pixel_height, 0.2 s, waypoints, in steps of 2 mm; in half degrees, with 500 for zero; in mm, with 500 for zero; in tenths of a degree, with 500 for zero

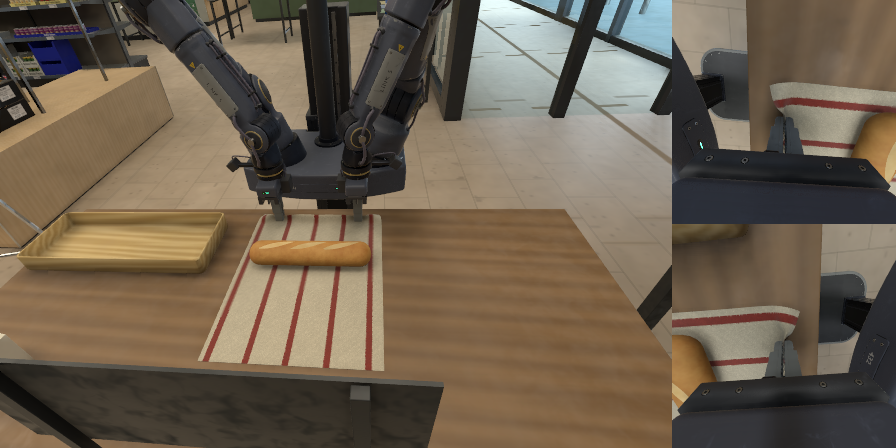R -179 523 698, 1 100 1, 9 -1 100, 2. L 20 523 680, 0 100 0, -8 0 -100, 2. Base. Camera 1392, -4 63 78, 100 7 0

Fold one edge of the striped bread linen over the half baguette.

R276208448499501501498 L357209447501500500498 B500500500
